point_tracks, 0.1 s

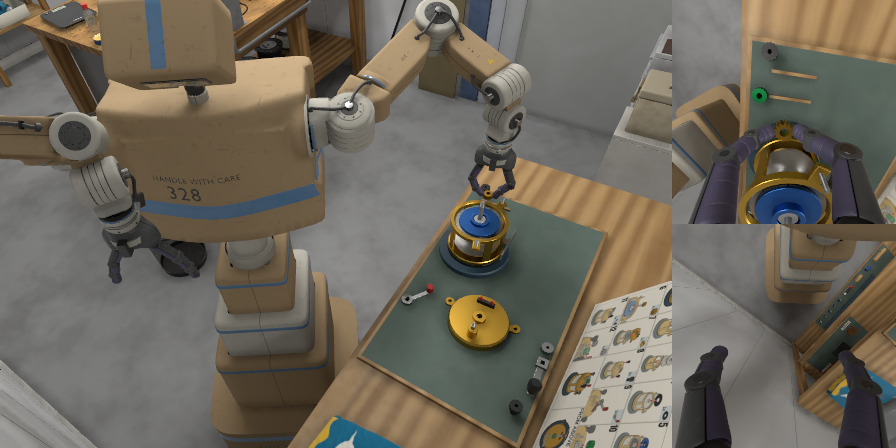R -338 95 921, 8 67 74, 100 -7 -5, 126, tips 0 -74 146, 0 74 147. L 380 -79 1232, 9 67 74, 92 24 -32, 17, tips 0 17 145, 0 -17 146. Base. Camera 999, -8 -67 -74
0: (128.8, 231.4, 0.832)
1: (115.6, 276.3, 0.924)
2: (192.4, 271.1, 0.917)
3: (0.000, -0.074, 0.146)
4: (0.000, 0.074, 0.147)
10: (494.8, 154.3, 1.143)
11: (495.2, 193.1, 1.225)
12: (479.9, 189.8, 1.238)
13: (0.000, 0.017, 0.145)
14: (0.000, -0.017, 0.146)
base: (0.000, 0.000, 0.000)

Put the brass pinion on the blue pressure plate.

0: (128.8, 231.6, 0.832)
1: (115.6, 276.6, 0.924)
2: (192.4, 271.3, 0.917)
10: (497.9, 141.9, 1.114)
11: (494.7, 181.9, 1.199)
12: (485.1, 179.9, 1.206)
13: (0.000, 0.003, 0.139)
14: (0.000, 0.006, 0.136)
